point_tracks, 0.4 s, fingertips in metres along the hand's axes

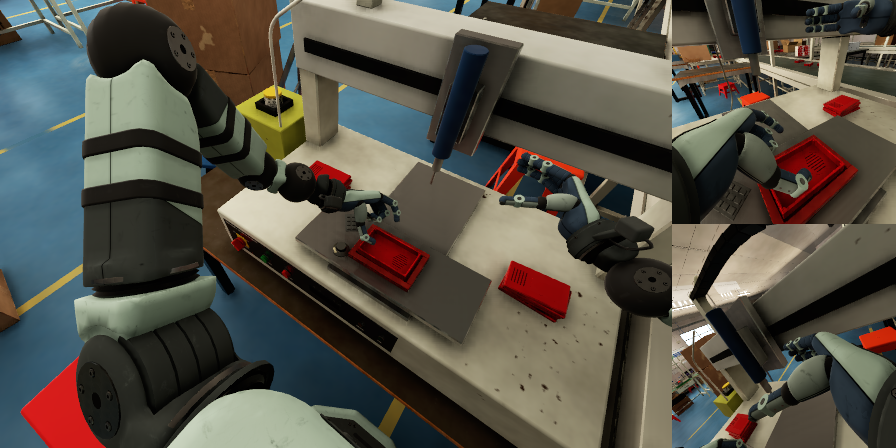R 284 -70 468, -81 -40 43, 57 -71 41, 81, tips 13 -10 103, 18 89 104, 3 90 105, -11 90 102. L 99 12 600, 53 81 24, -73 58 -36, 41, tips 13 -2 100, 13 -75 99, 6 -36 62, -8 -34 55. Camera 585, 0 -62 -79
0: (608.8, 207.0, 0.416)
1: (505.5, 200.2, 0.447)
2: (526.2, 158.2, 0.488)
3 thumb: (0.013, -0.010, 0.103)
4 index: (0.018, 0.089, 0.104)
5 middle: (0.003, 0.090, 0.105)
6 ring: (-0.011, 0.090, 0.102)
10: (353.2, 178.2, 0.571)
11: (373.9, 238.2, 0.589)
12: (394.1, 220.2, 0.611)
13 thumb: (0.013, -0.002, 0.100)
14 index: (0.013, -0.075, 0.099)
15 middle: (0.006, -0.036, 0.062)
16 ring: (-0.008, -0.034, 0.055)

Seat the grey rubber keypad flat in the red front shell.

0: (608.5, 207.0, 0.416)
1: (505.3, 200.1, 0.448)
2: (526.1, 158.1, 0.489)
10: (355.2, 173.3, 0.580)
11: (367.6, 233.2, 0.608)
12: (391.3, 220.2, 0.614)
13 thumb: (0.013, -0.005, 0.095)
14 index: (0.013, -0.073, 0.095)
